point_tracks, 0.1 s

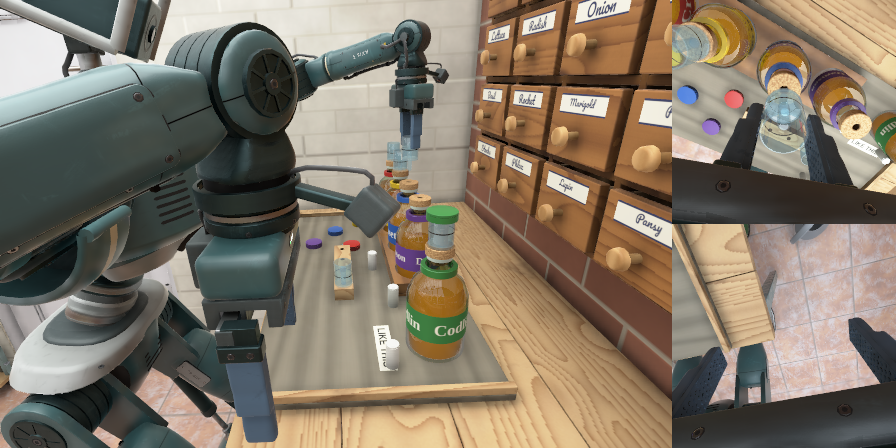R -50 110 292, 5 92 38, 0 38 -93, 110. L 167 -186 800, 6 92 38, 27 36 -89, 37. Base. Camera 443, -5 -92 -38
0: (253.3, 221.2, 0.246)
1: (284.2, 308.8, 0.352)
2: (258.0, 429.0, 0.232)
10: (410.4, 83.3, 0.754)
11: (415.4, 142.4, 0.775)
12: (403.7, 138.7, 0.826)
base: (0.000, 0.000, 0.000)

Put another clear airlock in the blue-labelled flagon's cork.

0: (253.0, 221.6, 0.246)
1: (284.0, 309.1, 0.352)
2: (257.6, 429.4, 0.232)
10: (410.0, 90.0, 0.758)
11: (414.8, 148.5, 0.779)
12: (403.6, 144.5, 0.829)
